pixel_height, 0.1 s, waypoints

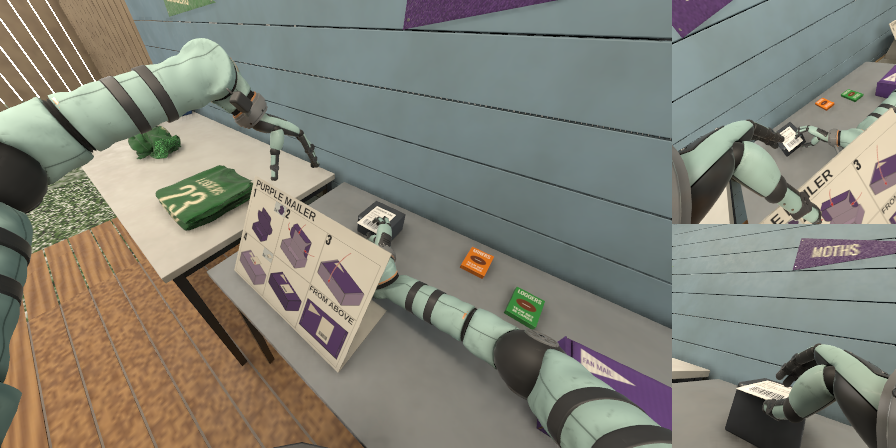R 102 505 534, -22 53 82, 49 -67 56, 29, tips 13 19 105, 18 60 105, 3 60 105. L -86 246 441, 17 94 -31, -74 -9 -67, 81, tips 13 10 103, 18 -88 105, 3 -89 106. Base. Head 9 35. Camera 597, -1 67 74, 100 2 0

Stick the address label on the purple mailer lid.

R371227092500500500499i500499500m500500500 L295168351500500500499t500500500i500499499m501500499 B500500500 E499500
